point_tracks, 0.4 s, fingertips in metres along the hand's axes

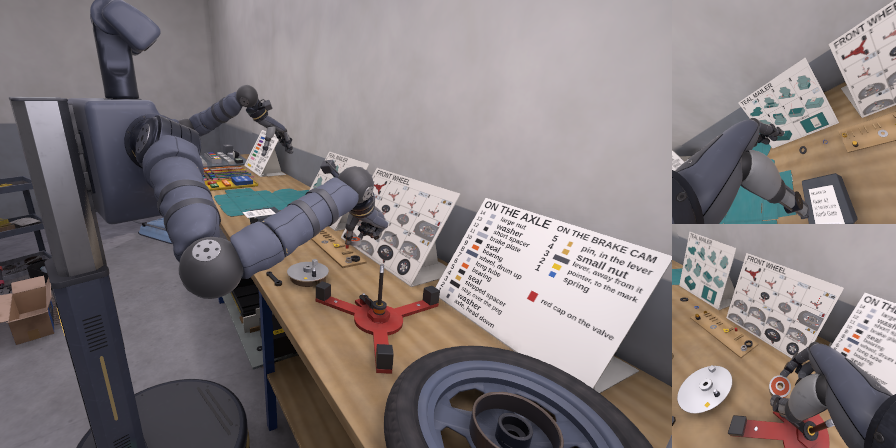R 47 35 902, -30 74 60, 74 -22 64, 16, tips 15 26 124, 16 70 125, 6 45 63, -10 43 56, -22 42 51. L -220 -272 1358, -2 94 34, -75 21 -63, 96, tips 15 12 123, 21 -106 124, 4 -106 125, -13 -107 122, -28 -104 102. Base. Camera 523, 2 -94 -34
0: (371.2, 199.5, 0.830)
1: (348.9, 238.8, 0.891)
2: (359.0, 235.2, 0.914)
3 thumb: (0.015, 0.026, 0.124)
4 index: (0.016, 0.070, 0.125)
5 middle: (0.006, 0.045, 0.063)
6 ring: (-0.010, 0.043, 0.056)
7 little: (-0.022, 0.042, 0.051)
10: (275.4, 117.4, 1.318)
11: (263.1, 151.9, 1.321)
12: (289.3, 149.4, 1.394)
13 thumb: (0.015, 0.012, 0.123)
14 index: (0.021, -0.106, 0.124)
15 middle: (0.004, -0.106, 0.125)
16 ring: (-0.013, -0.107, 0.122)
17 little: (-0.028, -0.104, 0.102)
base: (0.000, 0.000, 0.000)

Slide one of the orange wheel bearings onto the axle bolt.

0: (405.4, 211.9, 0.752)
1: (381.0, 252.9, 0.819)
2: (387.2, 250.6, 0.832)
3 thumb: (0.016, 0.040, 0.121)
4 index: (0.017, 0.056, 0.122)
6 ring: (-0.010, 0.044, 0.055)
10: (275.5, 117.4, 1.317)
11: (263.2, 152.0, 1.321)
12: (289.4, 149.4, 1.394)
